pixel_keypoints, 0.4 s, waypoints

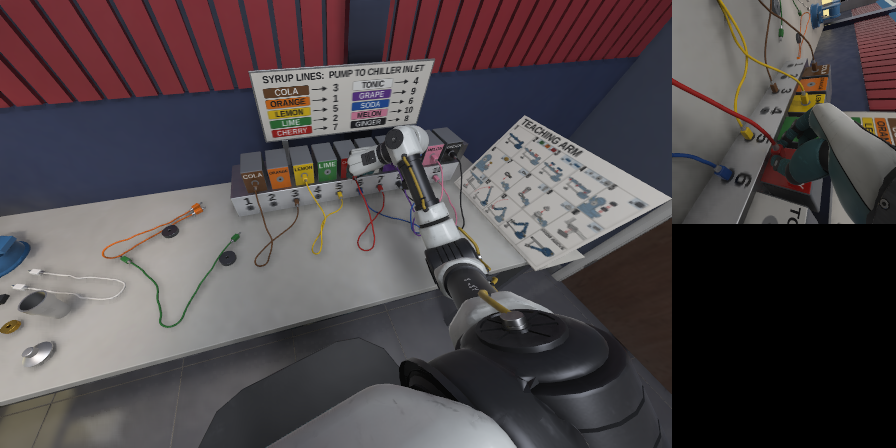R 61 -161 744, -17 7 98, -96 20 -18, 2, tips 17 35 124, 17 59 125, 7 45 62, -10 43 55, -22 42 51. Base. Head -25 48. Camera 600, 1 -64 -76

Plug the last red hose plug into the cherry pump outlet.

R528405511518422507515423509t502515495i502485494m500500500r500500501l501500500 B500500500
